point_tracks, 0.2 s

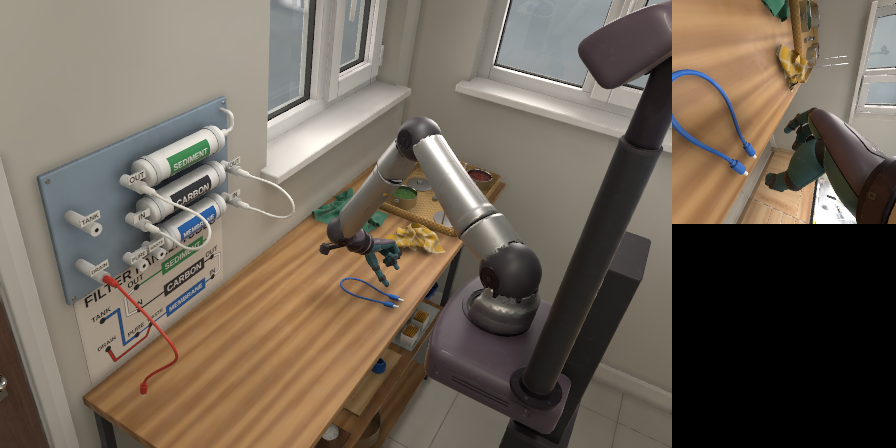R 156 141 1628, 52 83 22, 41 -46 79, 49, tips 15 3 124, 15 90 125, 6 44 74, -9 40 66, -21 39 60. Camera 1108, 9 -82 -57
0: (368.5, 238.1, 1.601)
1: (385.7, 279.3, 1.601)
2: (393.8, 266.4, 1.655)
3: (0.015, 0.003, 0.124)
4: (0.015, 0.090, 0.125)
5: (0.006, 0.044, 0.074)
6: (-0.009, 0.040, 0.066)
7: (-0.021, 0.039, 0.060)

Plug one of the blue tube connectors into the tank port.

0: (373.3, 244.2, 1.631)
1: (390.1, 285.0, 1.622)
2: (400.2, 272.7, 1.672)
3: (0.016, 0.003, 0.124)
